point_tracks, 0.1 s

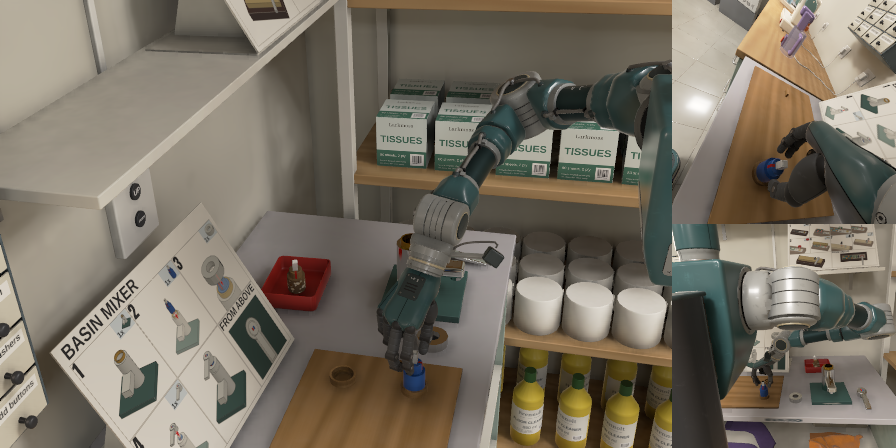R 124 210 1256, 4 88 48, -59 41 -70, 40, tips 15 19 124, 24 73 125, 6 74 125, -10 40 66, -21 40 59. Base. Camera 1753, -5 -87 -48
0: (413.6, 292.6, 1.198)
1: (422.4, 345.8, 1.277)
2: (402.9, 365.5, 1.235)
3: (0.015, 0.019, 0.124)
4: (0.024, 0.073, 0.125)
5: (0.006, 0.074, 0.125)
6: (-0.010, 0.040, 0.066)
7: (-0.021, 0.040, 0.059)
base: (0.000, 0.000, 0.000)

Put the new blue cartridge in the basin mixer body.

0: (413.9, 296.6, 1.202)
1: (421.4, 350.6, 1.278)
2: (404.4, 367.8, 1.241)
3: (0.015, 0.023, 0.124)
4: (0.024, 0.068, 0.125)
5: (0.006, 0.069, 0.125)
7: (-0.021, 0.039, 0.059)
